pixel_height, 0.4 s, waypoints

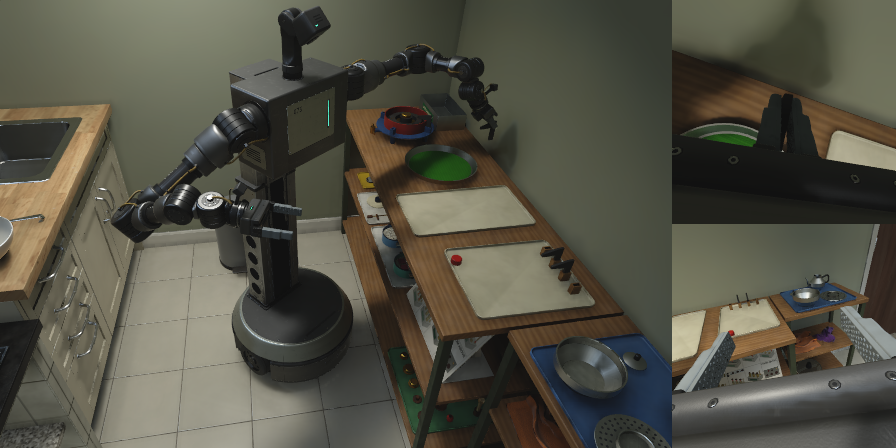R -91 734 938, 99 7 -13, -12 -14 -98, 110. L 659 849 1758, 62 76 20, 30 0 -95, 8. Base. Camera 1061, 2 62 79, 100 -2 0

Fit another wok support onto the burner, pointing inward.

R291222328 L492124213500500500492 B500500571
